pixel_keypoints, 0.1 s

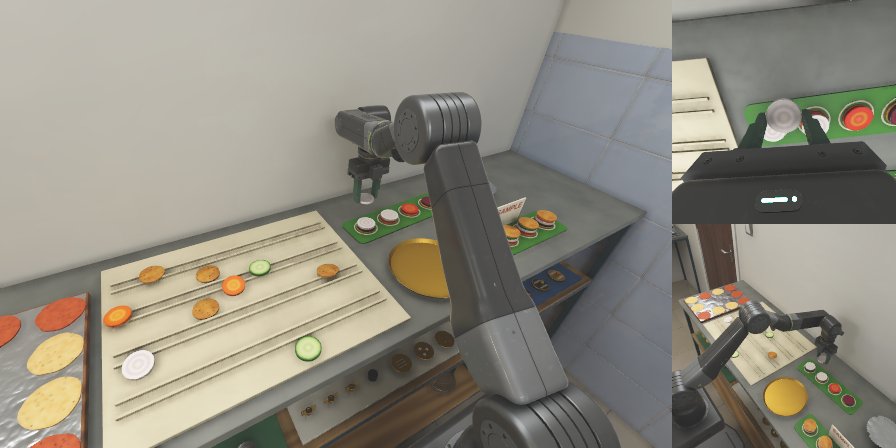R 88 -83 989, -4 80 59, 87 -27 41, 51. Base. Camera 601, 3 -80 -60

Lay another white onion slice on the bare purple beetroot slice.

R551398517538456518554449514
